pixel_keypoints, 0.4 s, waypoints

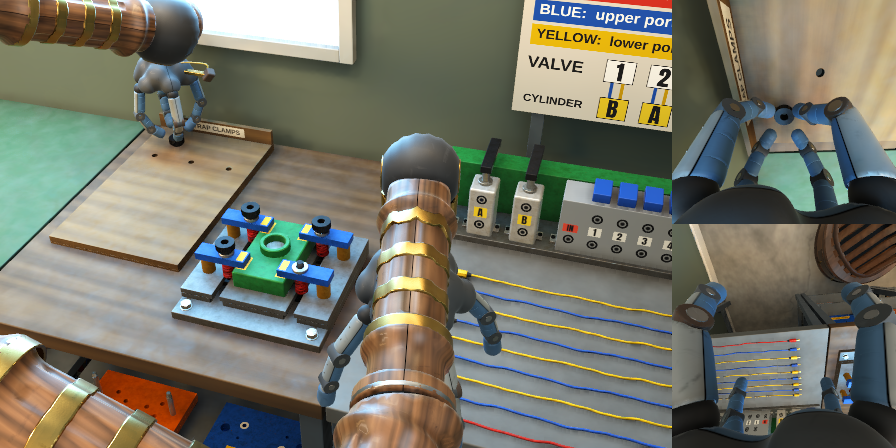R 92 174 966, 3 79 61, -34 -56 75, 195, tips 0 -110 179, 109 0 179, 0 109 179, -109 0 179. L -357 -214 1758, 3 79 61, 40 55 -74, 41, tips 0 30 179, 31 0 179, 0 -30 178, -30 0 179. Base. Camera 952, -3 -79 -61

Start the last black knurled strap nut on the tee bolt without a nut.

R577604500614814500541627500 L332297509343378510337361507t500500500i500500500m500500500r500501500 B500500500
